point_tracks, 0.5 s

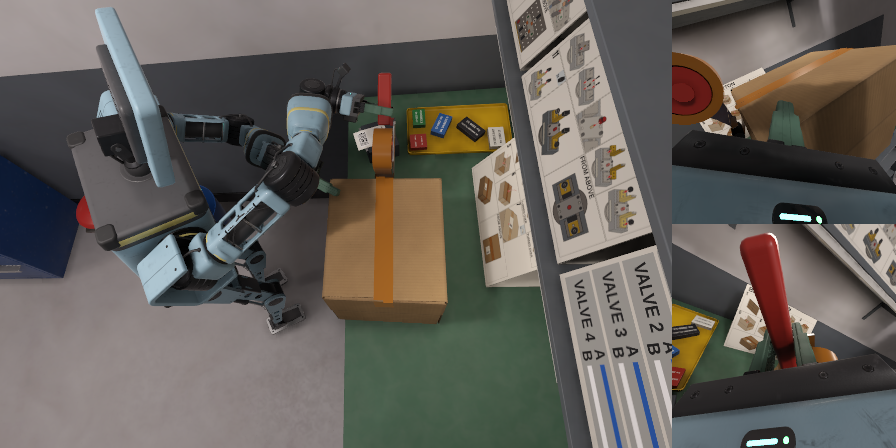R 138 -298 1111, 97 22 -8, -16 37 -92, 23. L -3 -89 1157, 83 47 -29, -41 88 24, 0. Base. Camera 2171, -13 -40 -91
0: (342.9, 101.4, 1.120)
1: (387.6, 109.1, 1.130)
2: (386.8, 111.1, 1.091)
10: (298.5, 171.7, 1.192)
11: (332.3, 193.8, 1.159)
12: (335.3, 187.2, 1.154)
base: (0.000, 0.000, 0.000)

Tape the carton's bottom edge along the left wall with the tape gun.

0: (342.1, 111.2, 1.110)
1: (386.9, 119.1, 1.111)
2: (386.6, 120.8, 1.093)
10: (299.0, 172.7, 1.197)
11: (332.7, 195.0, 1.166)
12: (335.7, 188.5, 1.161)
